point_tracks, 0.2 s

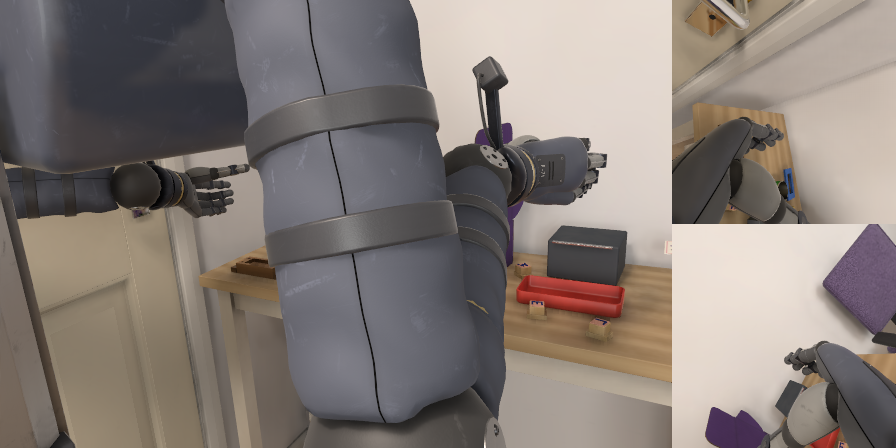R 259 -94 665, 14 -20 97, 99 -1 -14, 96, tips 15 -12 123, 21 106 124, 4 106 125, -13 107 122, -28 104 102. L -193 -85 975, 84 -20 50, 45 -24 -86, 96, tips 15 12 123, 21 -106 124, 4 -106 125, -13 -107 122, -28 -104 102. Base. Camera 389, -7 -96 -26
0: (563.3, 157.1, 0.549)
1: (489.6, 151.2, 0.674)
2: (583.6, 148.8, 0.657)
3: (0.015, -0.012, 0.123)
4: (0.021, 0.106, 0.124)
5: (0.004, 0.106, 0.125)
6: (-0.013, 0.107, 0.122)
7: (-0.028, 0.104, 0.102)
10: (169.3, 188.5, 0.915)
11: (242.0, 167.6, 0.926)
12: (224.7, 187.1, 1.025)
13: (0.015, 0.012, 0.123)
14: (0.021, -0.106, 0.124)
15: (0.004, -0.106, 0.125)
16: (-0.013, -0.107, 0.122)
17: (-0.028, -0.104, 0.102)
base: (0.000, 0.000, 0.000)

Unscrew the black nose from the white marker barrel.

0: (562.3, 156.4, 0.547)
1: (488.6, 150.5, 0.671)
2: (582.9, 148.0, 0.655)
10: (167.9, 188.4, 0.914)
11: (240.8, 167.4, 0.924)
12: (223.6, 186.9, 1.023)
base: (0.040, 0.000, 0.001)
